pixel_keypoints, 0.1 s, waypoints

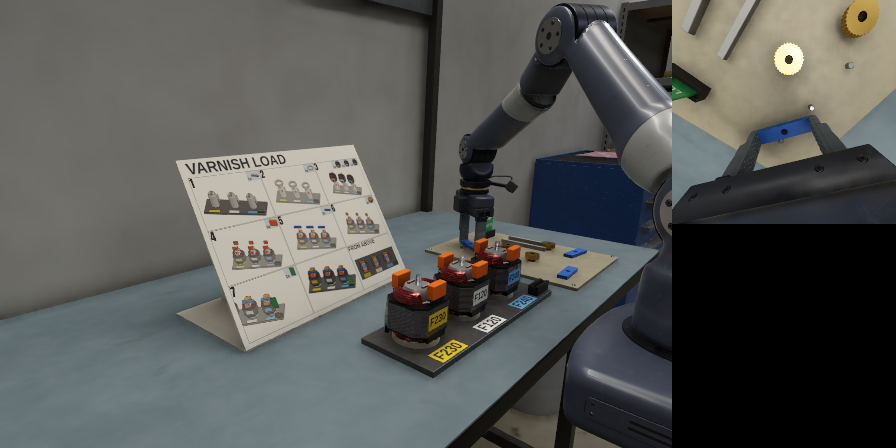R 329 43 1099, 0 97 24, 17 24 -96, 69. Base. Camera 331, 0 -97 -25

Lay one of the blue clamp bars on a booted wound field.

R636420469627490468639502471 B500500500
